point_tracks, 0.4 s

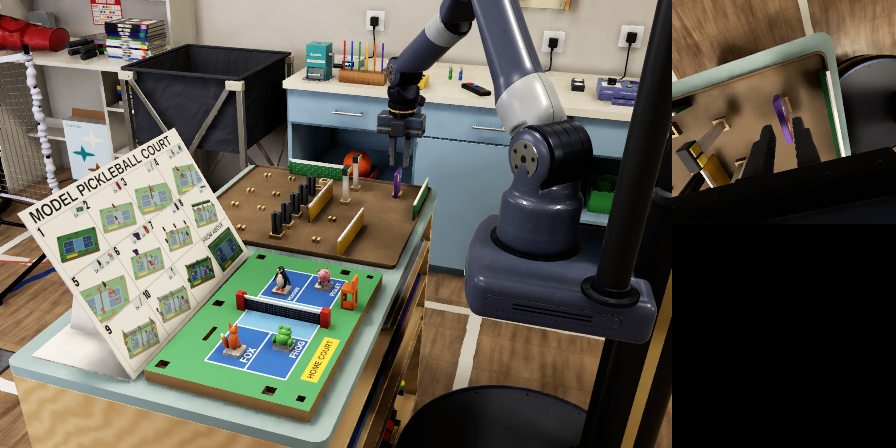R 157 -157 1577, -1 90 44, 95 15 -28, 22. Base. Camera 656, 1 -90 -44
0: (401.0, 113.3, 1.524)
1: (390.0, 159.1, 1.583)
2: (406.6, 161.2, 1.571)
base: (0.000, 0.000, 0.000)

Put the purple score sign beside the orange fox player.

0: (400.0, 119.6, 1.529)
1: (389.0, 165.1, 1.588)
2: (405.6, 167.2, 1.577)
